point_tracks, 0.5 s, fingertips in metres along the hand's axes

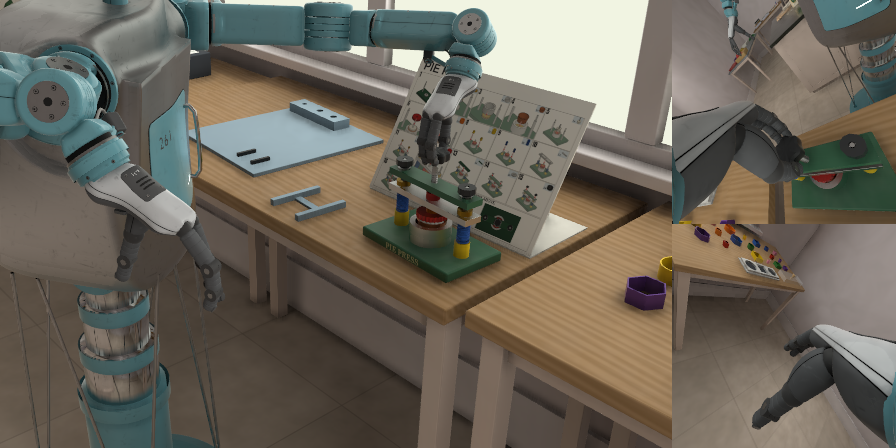R -184 64 887, -2 90 44, 92 19 -34, 96, tips 15 -12 123, 21 106 124, 4 106 125. L 176 -124 1429, -2 90 43, 48 -37 80, 38, tips 14 -19 124, 24 -72 125, 7 -72 125. Base. Camera 710, 1 -90 -44
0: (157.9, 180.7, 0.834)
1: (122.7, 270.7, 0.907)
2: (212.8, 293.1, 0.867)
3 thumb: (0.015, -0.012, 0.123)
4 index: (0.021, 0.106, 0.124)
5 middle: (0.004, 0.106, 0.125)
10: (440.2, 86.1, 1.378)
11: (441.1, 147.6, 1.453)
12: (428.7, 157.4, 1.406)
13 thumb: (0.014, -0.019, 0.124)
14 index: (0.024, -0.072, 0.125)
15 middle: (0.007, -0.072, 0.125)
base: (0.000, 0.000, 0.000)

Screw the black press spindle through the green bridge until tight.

0: (157.4, 180.5, 0.833)
1: (122.3, 270.5, 0.907)
2: (212.3, 292.8, 0.867)
10: (439.9, 85.9, 1.378)
11: (437.1, 146.4, 1.456)
12: (433.1, 158.1, 1.403)
13 thumb: (0.014, -0.017, 0.124)
14 index: (0.024, -0.073, 0.125)
15 middle: (0.007, -0.074, 0.125)
